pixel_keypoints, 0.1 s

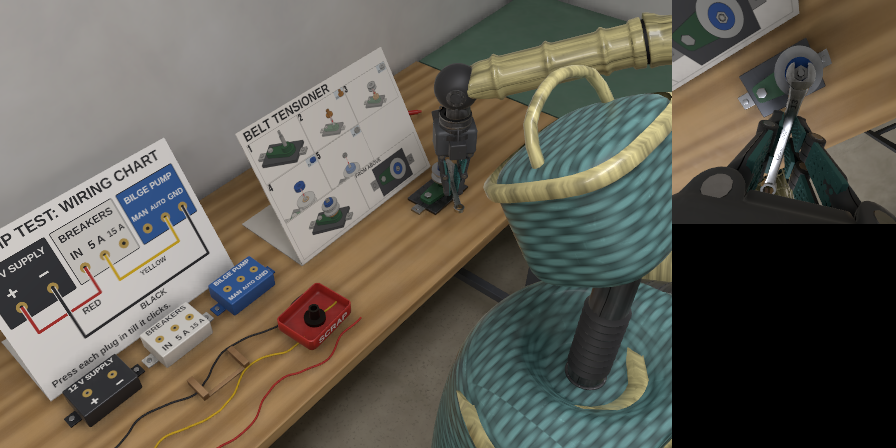R 245 -90 1445, 7 73 68, 100 -8 -3, 13. Base. Camera 1874, -6 -73 -69

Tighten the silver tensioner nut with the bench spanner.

R618365499609435499619434500 B500500500
